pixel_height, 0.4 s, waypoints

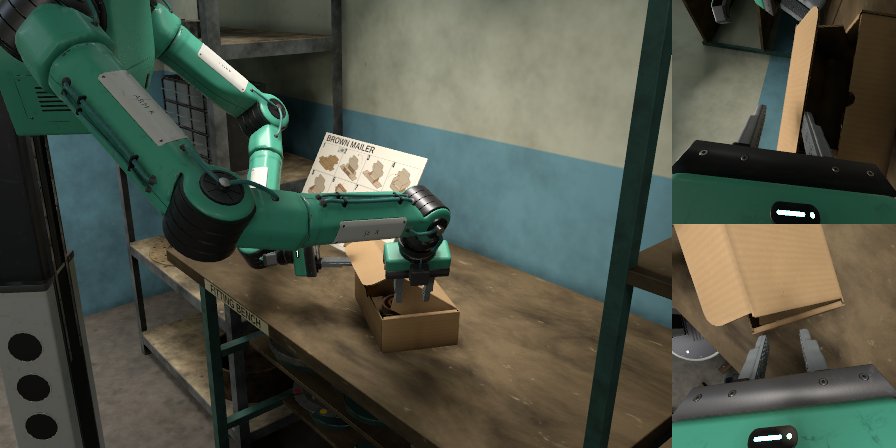R 133 533 1060, 0 91 42, 100 -2 4, 40. L 20 512 1229, 96 -8 -26, 9 100 2, 45. Base. Camera 669, -1 35 94, 100 1 0

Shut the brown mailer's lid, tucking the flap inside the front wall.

R408306101500484502500 L351238180500500500500 B500500500
